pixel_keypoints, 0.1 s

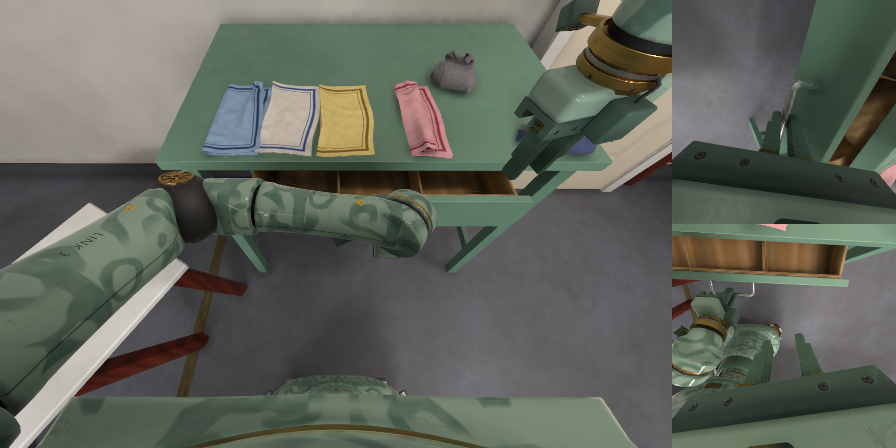R 252 -77 337, 0 50 87, 96 -23 13, 32. L 93 8 556, 2 4 100, -1 -100 4, 10. Base. Head 0 60. Camera 1186, 0 -50 -87

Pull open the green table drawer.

R773274498672417499706405499 L555513465542515472543531468 B500500500
